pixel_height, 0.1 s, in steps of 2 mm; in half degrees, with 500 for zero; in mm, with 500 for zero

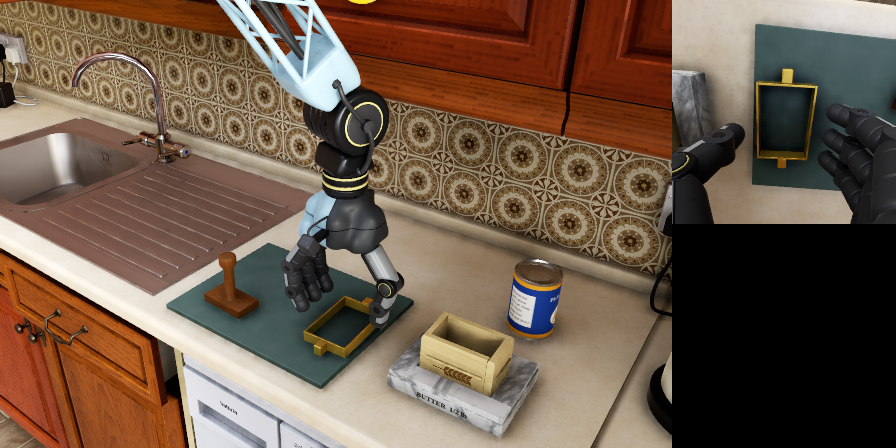R 12 534 759, 0 100 0, -83 0 56, 86, tips 0 -56 176, 30 53 178, 0 53 178, -30 53 179. Camera 1428, 0 48 88, 100 0 0

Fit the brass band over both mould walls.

R344303443t500501500i500500500m500499500r500500500
